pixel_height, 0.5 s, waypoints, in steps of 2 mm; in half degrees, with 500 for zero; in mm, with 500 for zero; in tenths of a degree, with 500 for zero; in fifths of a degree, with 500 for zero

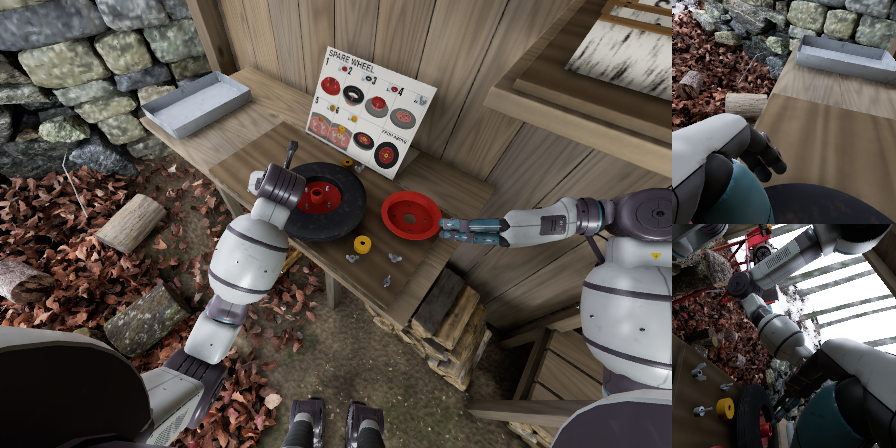R 293 477 315, -46 69 56, -89 -30 -35, 119, tips 21 -14 152, 30 130 154, 6 130 155. L -168 609 547, 26 80 54, 96 -15 -24, 94, tips 21 -2 153, 30 -115 155, 6 -117 154. Base. Head 5 56. Camera 1528, 0 83 56, 100 0 0

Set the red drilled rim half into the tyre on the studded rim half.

R470225526500500499500t500500500i500500500 L282177480500500500499t500500500i500500500m500502500 B500500500 E499500
